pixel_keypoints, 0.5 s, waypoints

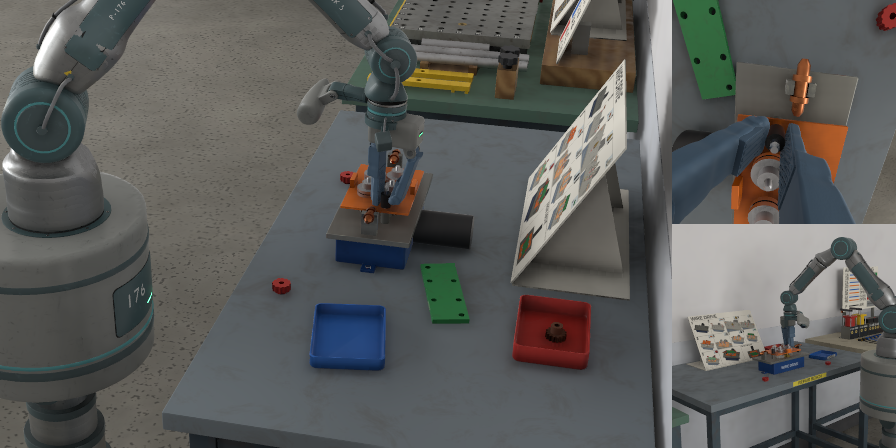R 76 -46 1876, -4 89 46, -92 -21 32, 16. Base. Camera 941, 2 -89 -46

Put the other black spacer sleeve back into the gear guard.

R548362501550462502539458499 B500500500
